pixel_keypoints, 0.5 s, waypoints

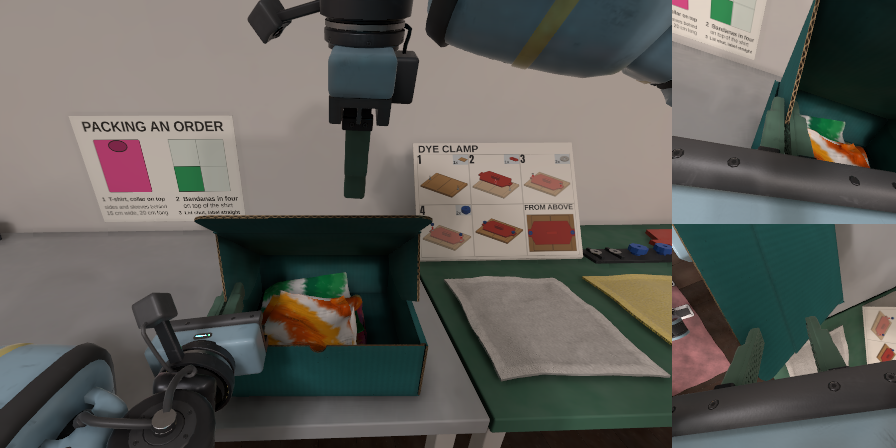R 21 -56 321, -1 77 64, 8 -64 76, 46. L -143 97 419, -7 -39 92, 99 -10 3, 3. Base. Head 0 24. Camera 391, 0 -91 -41

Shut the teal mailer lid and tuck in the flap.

R491270624492462589493420581 L369706501407601501387603501 B500500500
